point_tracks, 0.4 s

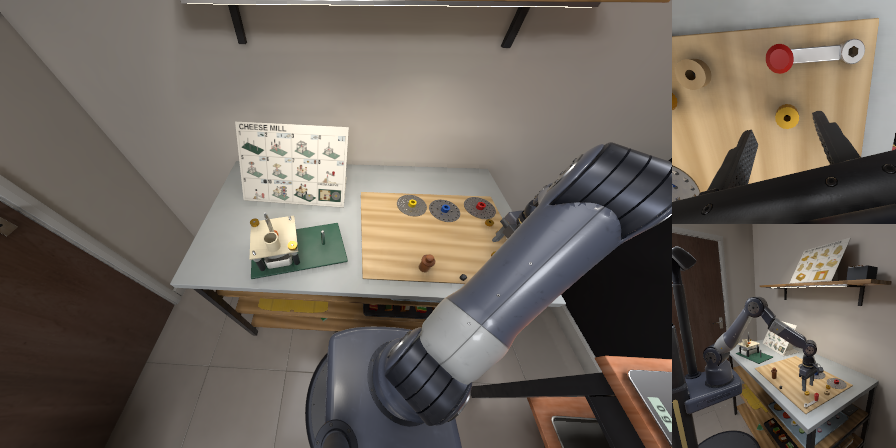R 543 77 726, 0 61 79, 16 78 -61, 60. Base. Camera 680, 0 -62 -78
0: (527.5, 224.3, 0.631)
1: (495.2, 236.7, 0.750)
2: (510.5, 257.6, 0.702)
base: (0.000, 0.000, 0.000)

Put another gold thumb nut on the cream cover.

0: (521.0, 231.4, 0.653)
1: (492.1, 244.8, 0.767)
2: (503.7, 261.0, 0.728)
